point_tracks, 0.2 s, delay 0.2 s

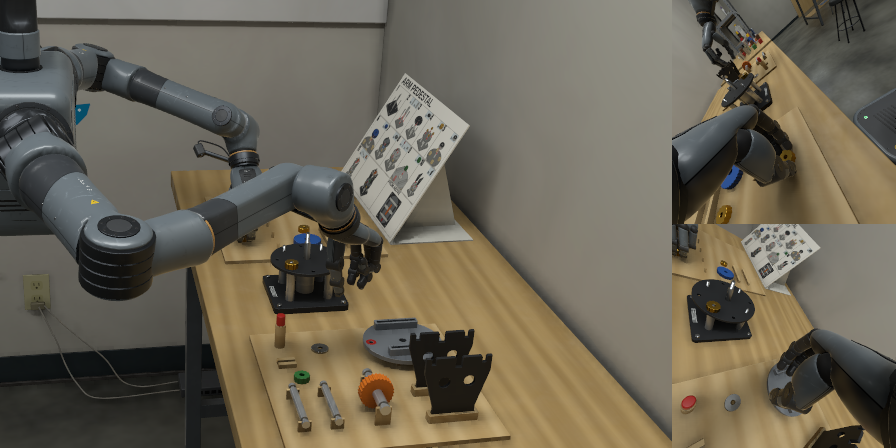R 20 97 1649, -6 92 39, 59 -28 76, 30, tips 17 24 124, 26 69 125, 6 70 125, -13 40 67. L -196 18 2083, -5 93 35, -32 -35 88, 16, tips 16 -29 124, 25 -61 125, 6 -63 124, -13 -40 62. Base. Camera 1723, 6 -92 -39
0: (351.9, 214.6, 1.602)
1: (338.3, 286.5, 1.630)
2: (355.6, 276.7, 1.668)
3: (0.017, 0.024, 0.124)
4: (0.026, 0.069, 0.125)
5: (0.006, 0.070, 0.125)
6: (-0.013, 0.040, 0.067)
10: (242.2, 176.8, 2.040)
11: (239.0, 228.4, 2.099)
12: (243.2, 234.6, 2.067)
13: (0.016, -0.029, 0.124)
14: (0.025, -0.061, 0.125)
15: (0.006, -0.063, 0.124)
16: (-0.013, -0.040, 0.062)
base: (0.000, 0.000, 0.000)

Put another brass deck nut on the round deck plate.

0: (352.1, 214.7, 1.603)
1: (338.4, 286.6, 1.630)
2: (355.9, 276.8, 1.668)
4: (0.026, 0.070, 0.125)
5: (0.006, 0.069, 0.125)
10: (244.7, 166.0, 2.029)
11: (242.2, 219.3, 2.080)
12: (244.9, 222.9, 2.062)
13: (0.018, -0.041, 0.121)
14: (0.024, -0.055, 0.123)
15: (0.006, -0.059, 0.123)
16: (-0.013, -0.041, 0.058)
